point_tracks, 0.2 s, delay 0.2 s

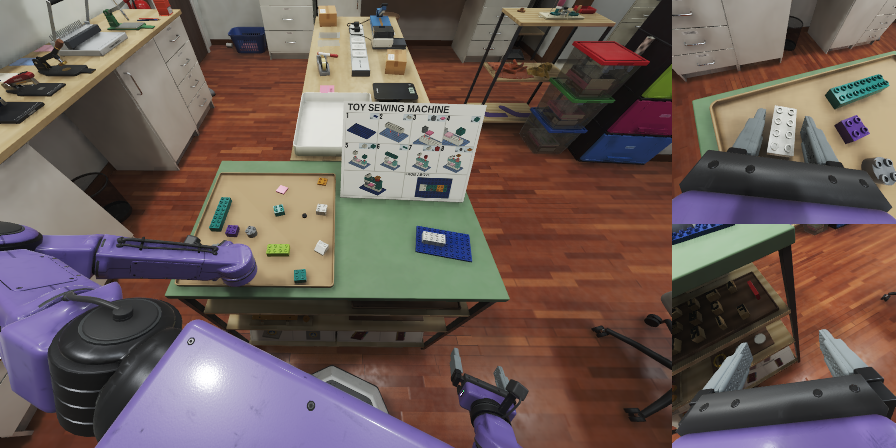R 351 351 627, 32 -27 91, 92 31 -23, 94. L -361 92 708, -68 1 74, 53 -68 50, 50. Base. Head 23 54. Camera 1432, 0 -59 -81
0: (486.3, 408.5, 0.518)
1: (451.9, 353.4, 0.640)
2: (499.9, 373.7, 0.613)
10: (221.9, 259.9, 0.619)
11: (216.8, 246.6, 0.725)
12: (197.2, 265.4, 0.690)
base: (0.000, 0.000, 0.000)
head: (0.401, 0.938)

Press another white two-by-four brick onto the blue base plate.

0: (486.2, 408.6, 0.517)
1: (451.8, 353.4, 0.640)
2: (499.8, 373.7, 0.613)
10: (221.9, 259.9, 0.619)
11: (212.8, 250.4, 0.718)
12: (201.5, 261.2, 0.698)
